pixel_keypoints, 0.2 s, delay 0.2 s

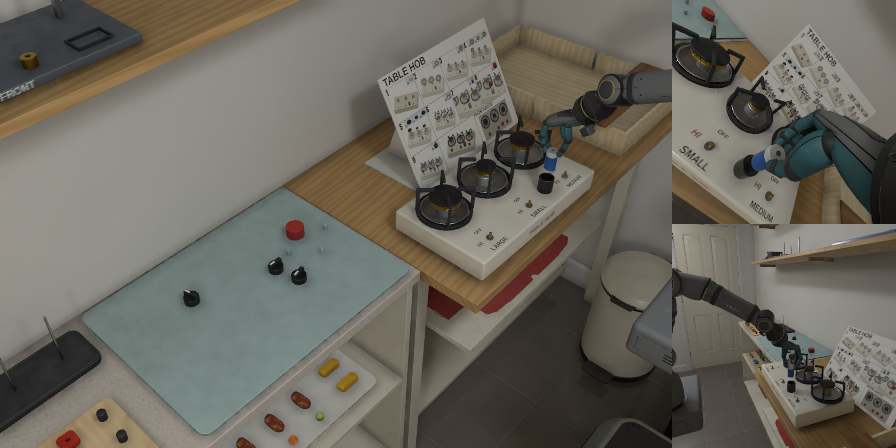R 482 -165 1642, 2 76 65, -70 -45 55, 18, tips 13 23 105, 19 54 106, 3 53 105. Base. Camera 1159, -3 -75 -66

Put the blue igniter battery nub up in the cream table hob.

R722331511717403512708397507t503517495i499489496m500496499 B500500500
